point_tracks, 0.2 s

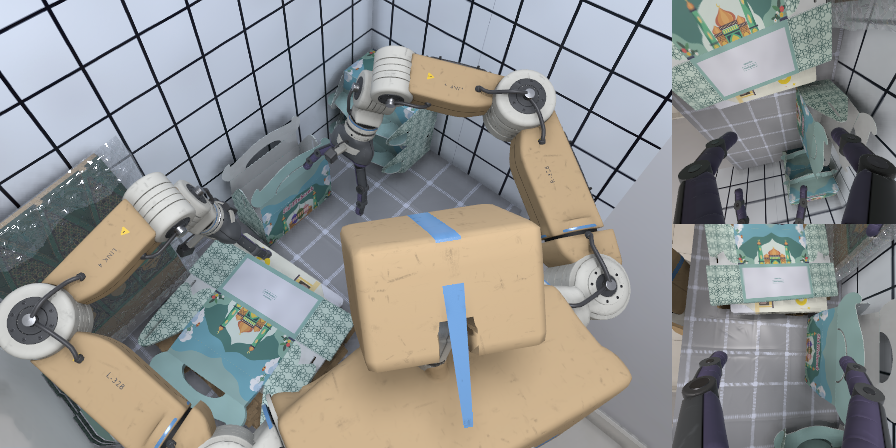R -5 -78 1043, -32 63 71, -72 -64 25, 126, tips 0 -74 146, 0 74 147. L -176 13 995, 25 15 96, -66 -69 28, 110, tips 0 63 146, 0 -63 147. Base. Camera 1850, -3 -53 -85
0: (352.7, 141.4, 0.958)
1: (358.9, 207.7, 1.025)
2: (307.3, 163.1, 1.061)
3: (0.000, -0.074, 0.146)
4: (0.000, 0.074, 0.147)
10: (215.9, 219.9, 0.880)
11: (224.9, 207.0, 1.013)
12: (265.7, 253.3, 0.976)
13: (0.000, 0.063, 0.146)
14: (0.000, -0.063, 0.147)
base: (0.000, 0.000, 0.000)

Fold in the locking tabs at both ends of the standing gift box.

0: (324.8, 148.7, 0.960)
1: (331.7, 211.2, 1.038)
2: (284.5, 162.8, 1.070)
10: (214.0, 221.4, 0.879)
11: (220.0, 209.0, 1.012)
12: (266.1, 250.3, 0.978)
